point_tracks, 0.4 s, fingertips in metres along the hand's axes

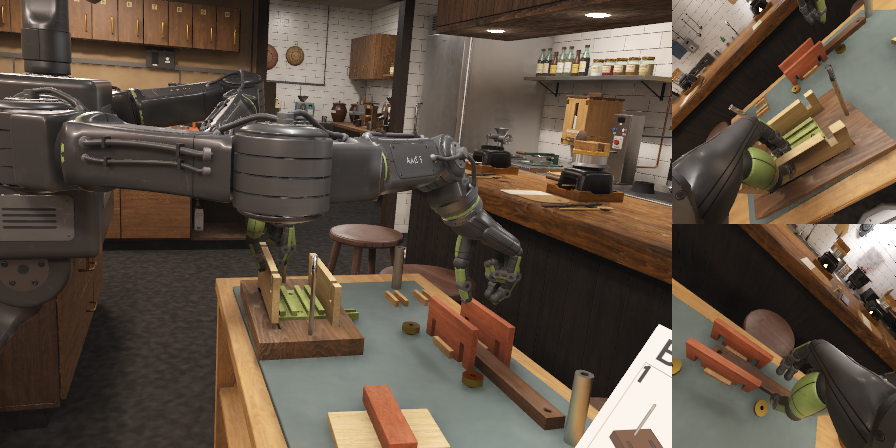R 216 104 857, -7 97 23, 96 0 30, 27, tips 15 26 125, 24 68 125, 6 68 125, -10 41 66, -22 39 59. L -117 71 1011, -7 97 22, -96 -1 -27, 7, tips 15 -34 124, 23 -56 126, 6 -56 125, -10 -43 56, -22 -42 51. Base. Camera 422, 7 -97 -22
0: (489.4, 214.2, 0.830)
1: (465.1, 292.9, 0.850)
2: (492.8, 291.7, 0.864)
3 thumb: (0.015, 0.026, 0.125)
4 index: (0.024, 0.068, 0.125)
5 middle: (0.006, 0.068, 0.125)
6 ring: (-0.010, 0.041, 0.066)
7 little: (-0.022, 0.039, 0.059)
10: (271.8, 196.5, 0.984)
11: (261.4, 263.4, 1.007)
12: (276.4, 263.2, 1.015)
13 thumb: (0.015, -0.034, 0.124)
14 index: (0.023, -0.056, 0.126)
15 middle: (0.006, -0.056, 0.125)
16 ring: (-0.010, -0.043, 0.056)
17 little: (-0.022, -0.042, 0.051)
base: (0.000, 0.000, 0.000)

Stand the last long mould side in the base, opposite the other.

0: (489.4, 214.1, 0.830)
1: (465.1, 292.8, 0.850)
2: (492.9, 291.7, 0.864)
4 index: (0.023, 0.069, 0.125)
5 middle: (0.006, 0.069, 0.125)
6 ring: (-0.010, 0.041, 0.065)
7 little: (-0.021, 0.039, 0.059)
10: (273.1, 200.1, 0.988)
11: (264.5, 267.0, 1.009)
12: (275.8, 266.9, 1.015)
13 thumb: (0.017, -0.055, 0.116)
14 index: (0.021, -0.045, 0.122)
15 middle: (0.006, -0.048, 0.121)
16 ring: (-0.010, -0.043, 0.055)
